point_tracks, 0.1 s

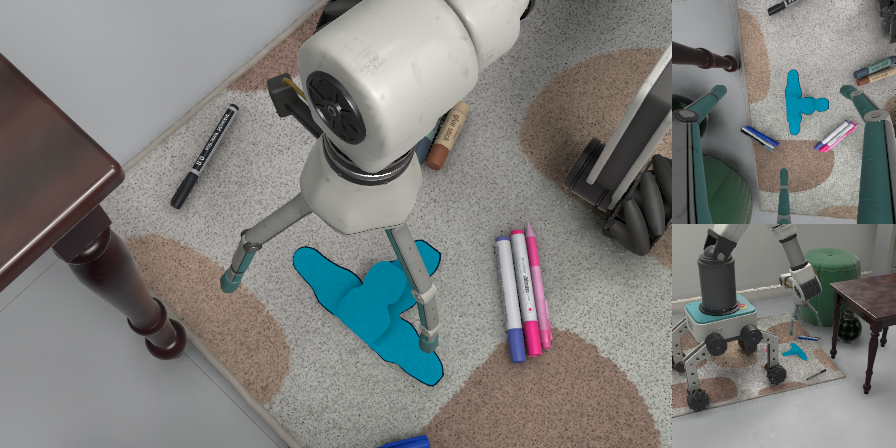R 8 31 774, -6 40 92, 97 -19 15, 175, tips 0 -100 197, 86 50 198, -86 50 198. Base. Camera 916, -2 -36 -93
0: (355.9, 200.2, 0.664)
1: (232.0, 282.0, 0.759)
2: (452.1, 237.2, 0.788)
3: (0.000, -0.100, 0.197)
4: (0.086, 0.050, 0.198)
5: (-0.086, 0.050, 0.198)
base: (0.000, 0.000, 0.000)

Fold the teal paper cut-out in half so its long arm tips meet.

0: (355.1, 228.9, 0.691)
1: (240.3, 327.9, 0.776)
2: (437.6, 244.0, 0.824)
3: (0.000, -0.101, 0.197)
4: (0.088, 0.051, 0.197)
5: (-0.088, 0.051, 0.197)
